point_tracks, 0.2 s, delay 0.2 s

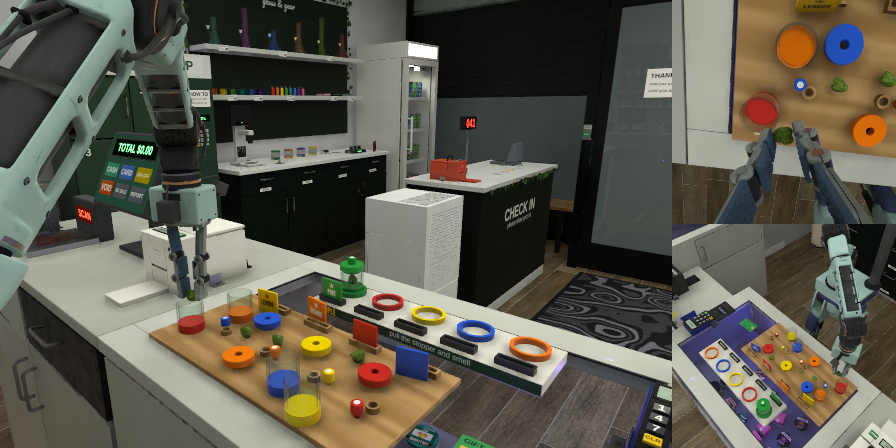R -258 112 823, 1 97 25, 94 7 -32, 23. Base. Camera 420, -1 -97 -25
0: (184.7, 220.4, 0.792)
1: (181.0, 284.0, 0.830)
2: (201.4, 286.7, 0.816)
base: (0.000, 0.000, 0.000)

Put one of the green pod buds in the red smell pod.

0: (181.6, 216.6, 0.824)
1: (178.3, 278.0, 0.861)
2: (197.6, 280.6, 0.847)
